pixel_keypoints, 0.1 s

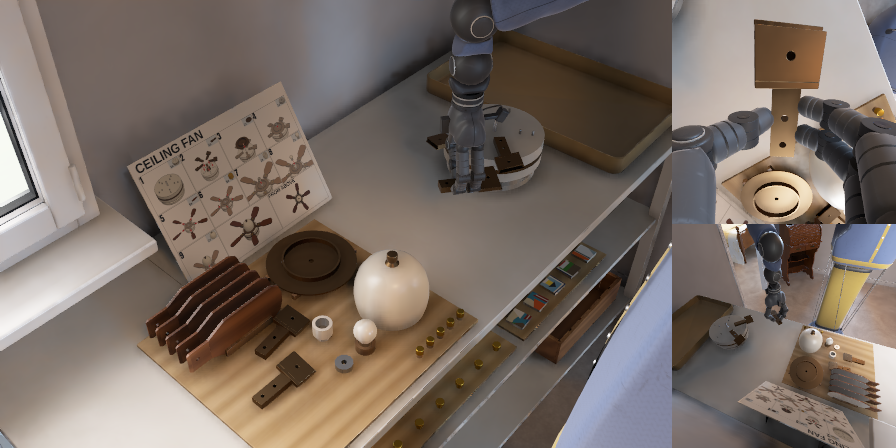R 255 -93 1602, 3 76 65, 17 64 -75, 21, tips 0 -22 176, 15 22 177, -15 22 177. Base. Camera 1996, -3 -75 -66

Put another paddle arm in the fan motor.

R643339526637405522639416529t500514495i500490497m500490497
